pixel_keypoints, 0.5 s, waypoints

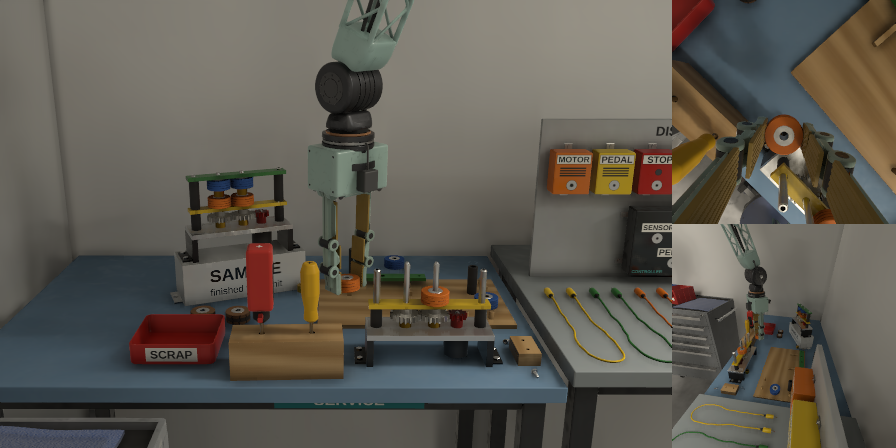R 18 93 1277, -1 95 30, 76 -19 62, 47. Camera 563, 0 -96 -29

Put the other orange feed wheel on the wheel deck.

R530418469520524467537511472
